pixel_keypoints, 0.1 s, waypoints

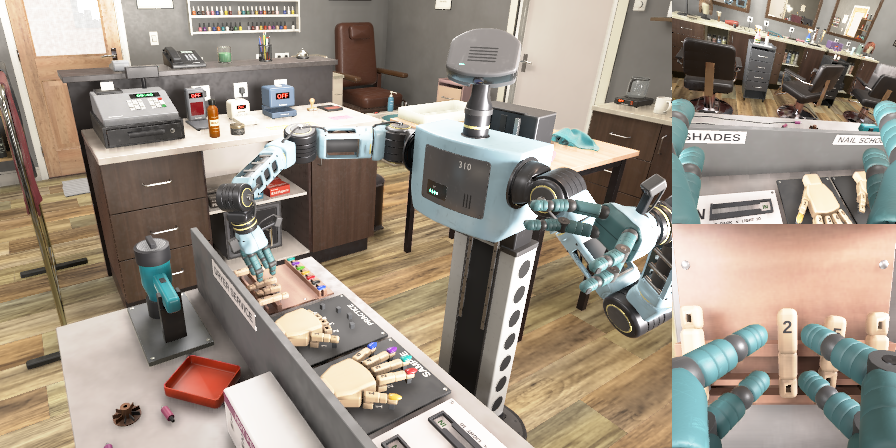R -188 121 1257, 21 82 53, 53 36 -77, 21, tips 19 -18 131, 19 19 131, -19 18 131, -19 -18 131. L 316 27 682, -96 16 -21, -27 -61 74, 112, tips 19 66 131, 19 -66 131, -19 -66 131, -19 66 131. Base. Camera 704, 1 -91 -42

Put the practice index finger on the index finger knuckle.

R414519503424568505431581501i500500500m500500500r500500500 L796506500698485500755576500 B500501500
